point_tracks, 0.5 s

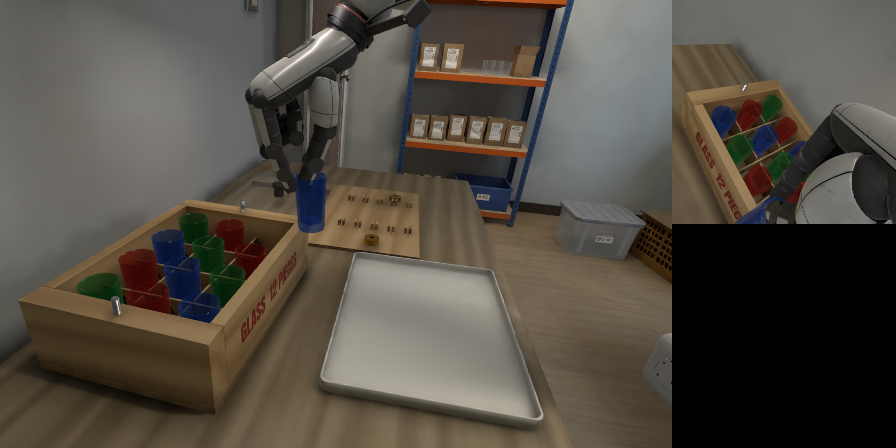R -56 -63 552, -1 90 43, -96 11 -26, 0, tips 21 55 176, 23 74 178, 9 64 89, -14 61 79, -31 60 72. Base. Camera 376, 6 -90 -42
0: (291.4, 86.6, 0.501)
1: (301.6, 176.8, 0.555)
2: (287.4, 178.0, 0.550)
3: (0.021, 0.055, 0.176)
4: (0.023, 0.074, 0.178)
5: (0.009, 0.064, 0.089)
6: (-0.014, 0.061, 0.079)
7: (-0.031, 0.060, 0.072)
base: (0.000, 0.000, 0.000)

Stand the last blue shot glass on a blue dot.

0: (244.5, 90.5, 0.533)
1: (258.5, 174.9, 0.589)
2: (244.7, 176.6, 0.582)
3: (0.023, 0.068, 0.172)
4: (0.025, 0.062, 0.174)
5: (0.009, 0.064, 0.090)
